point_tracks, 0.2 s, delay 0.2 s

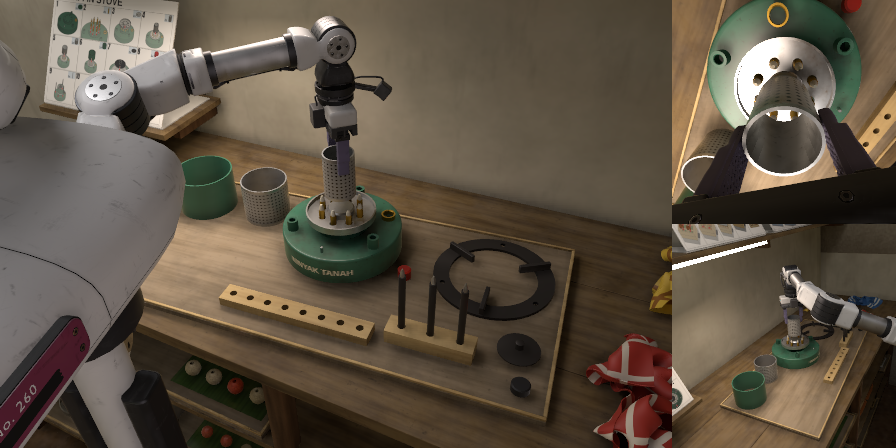R 5 -121 1102, 4 80 59, 25 56 -79, 60. Base. Camera 779, -5 -80 -60
0: (334.6, 98.2, 1.031)
1: (332.2, 148.2, 1.134)
2: (343.1, 168.8, 1.071)
base: (0.000, 0.000, 0.000)

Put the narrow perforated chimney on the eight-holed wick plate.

0: (334.2, 102.4, 1.036)
1: (332.7, 153.0, 1.135)
2: (342.1, 171.2, 1.080)
